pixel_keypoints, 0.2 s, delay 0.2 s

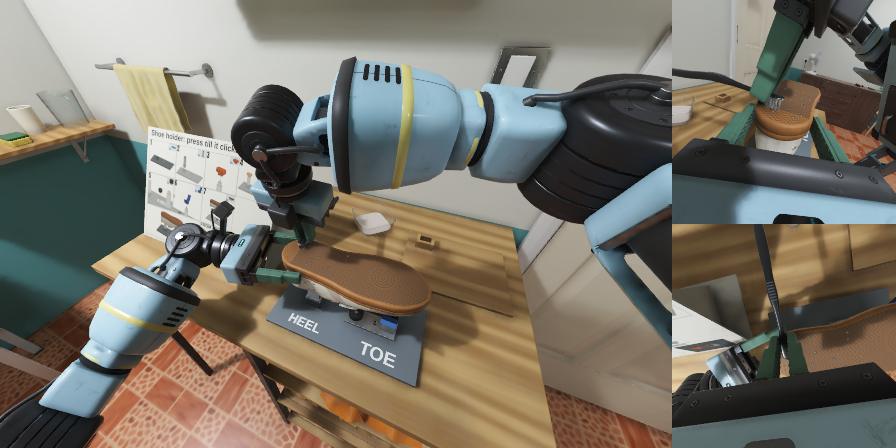R -56 17 432, 7 58 81, 92 27 -27, 12. L -66 63 435, 99 10 -10, -14 64 -75, 76. Base. Camera 466, 0 -77 -64

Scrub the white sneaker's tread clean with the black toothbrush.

R441464424455530439464535445 L402539501457578510468525492 B500500500
